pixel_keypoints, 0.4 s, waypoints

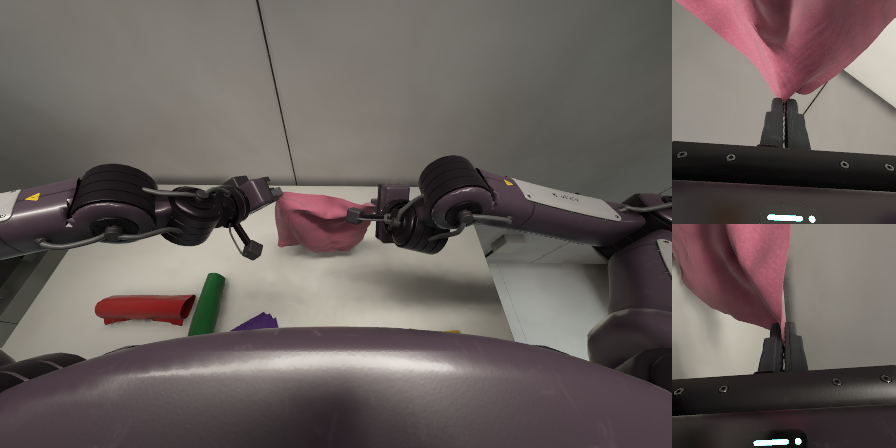R 95 -47 548, -15 -26 95, 1 -96 -26, 2. L -135 -68 516, 34 -27 90, -84 34 42, 2. Base. Head 0 58. Camera 1641, 0 -53 -85

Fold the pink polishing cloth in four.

R556485483541474489541455483 L407470512435462519443451519 B500500500 E500500
